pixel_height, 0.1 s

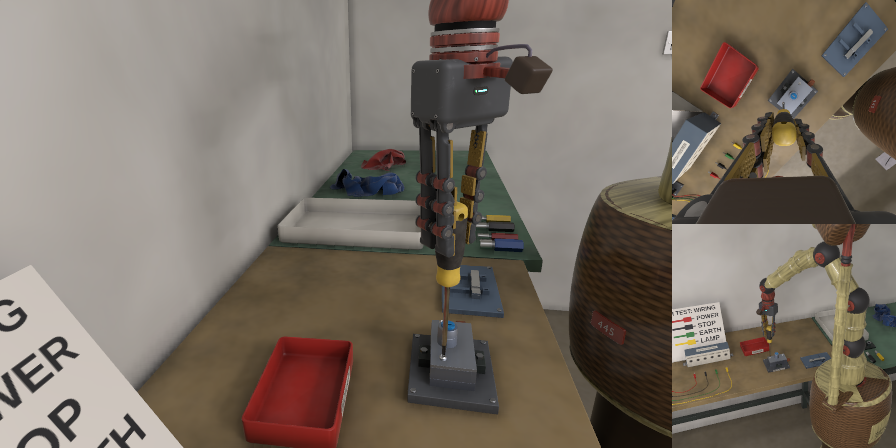R 124 182 439, 0 100 0, 88 -1 48, 31. Camera 412, -2 36 93, 100 4 0

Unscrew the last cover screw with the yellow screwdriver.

R452230228500544500469
